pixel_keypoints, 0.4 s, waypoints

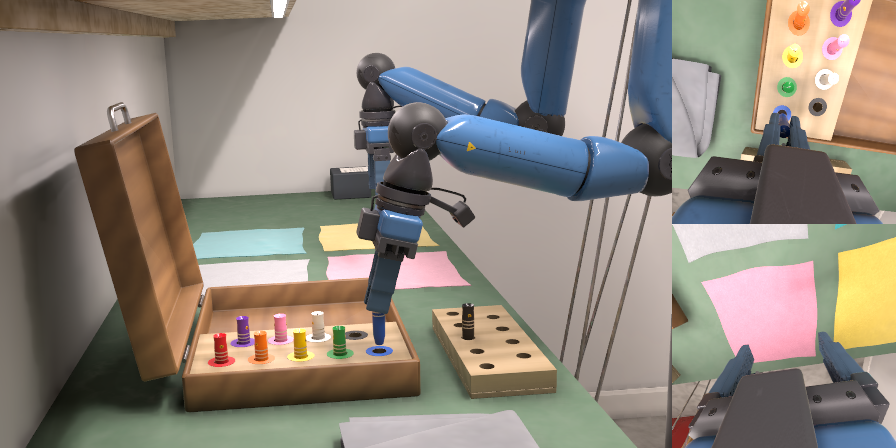R 86 -73 1616, 4 97 22, -8 -22 97, 94. L 54 99 1067, -22 96 20, -7 -22 97, 16. Base. Camera 449, -4 -97 -22

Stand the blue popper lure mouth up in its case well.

R540353500 L562509505540633503543645507 B500500500
